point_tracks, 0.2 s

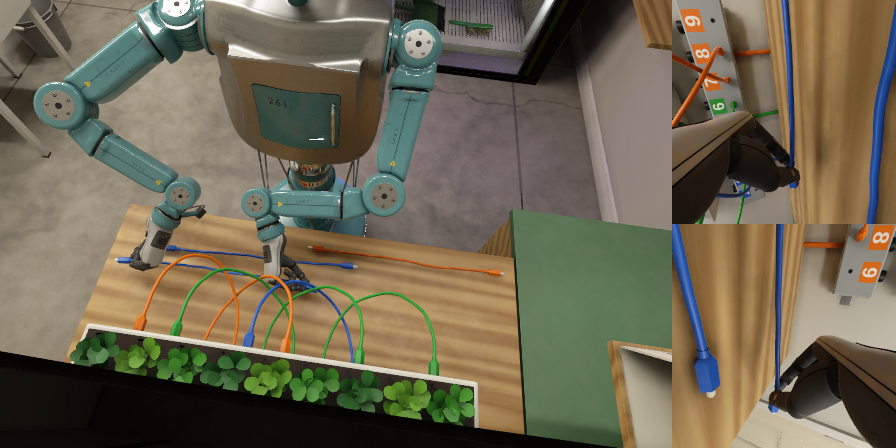R -488 86 963, -81 29 50, 6 90 -43, 0, tips 15 39 124, 16 57 125, 7 45 63. L -81 145 952, 72 54 44, 35 -83 44, 0, tips 15 -37 125, 16 -55 127, 6 -45 63. Base. Camera 975, 3 -44 -90
0: (163.0, 245.3, 0.903)
1: (134.0, 254.6, 0.967)
2: (132.7, 262.4, 0.959)
3: (0.015, 0.039, 0.124)
4: (0.016, 0.057, 0.125)
5: (0.007, 0.045, 0.063)
10: (261.3, 258.5, 0.899)
11: (302.8, 279.9, 0.957)
12: (299.6, 287.4, 0.948)
13: (0.015, -0.037, 0.125)
14: (0.016, -0.055, 0.127)
15: (0.006, -0.045, 0.063)
base: (0.000, 0.000, 0.000)

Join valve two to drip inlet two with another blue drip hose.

0: (164.5, 236.0, 0.904)
1: (137.5, 245.1, 0.973)
2: (136.0, 252.8, 0.965)
3: (0.016, 0.048, 0.121)
4: (0.018, 0.046, 0.121)
10: (262.9, 250.0, 0.901)
11: (304.0, 270.0, 0.964)
12: (301.1, 277.5, 0.955)
13: (0.016, -0.049, 0.121)
14: (0.018, -0.041, 0.122)
